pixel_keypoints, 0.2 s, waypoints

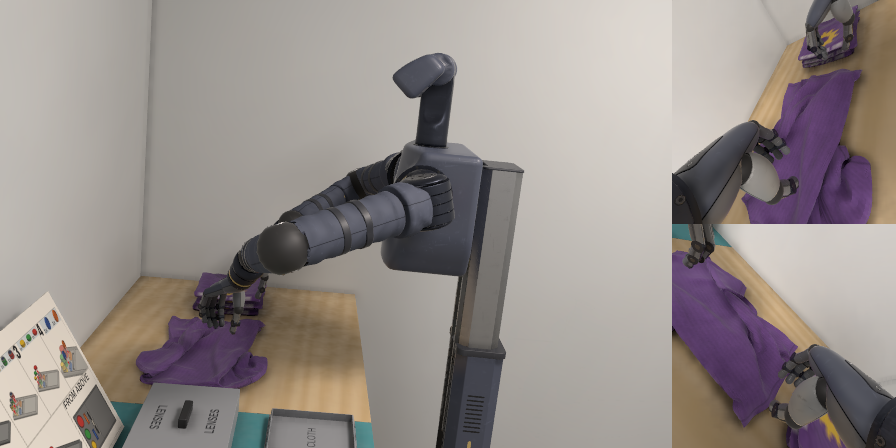R -235 188 2063, -9 97 21, -97 -4 -23, 33, tips 15 23 124, 21 71 125, 4 71 125, -13 71 122, -27 73 109. L -256 235 1784, -9 97 21, 71 21 -67, 34, tips 15 -22 124, 21 -71 126, 4 -71 126, -12 -72 121, -27 -73 109. Base. Camera 1536, 9 -97 -21

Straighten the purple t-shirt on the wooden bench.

R405539501412603501393602501t499499500i500501500m500500500r500500500l500500501 L376574501380653500367642501t500501500i500499500m500500500r499500501l500500500 B500500500
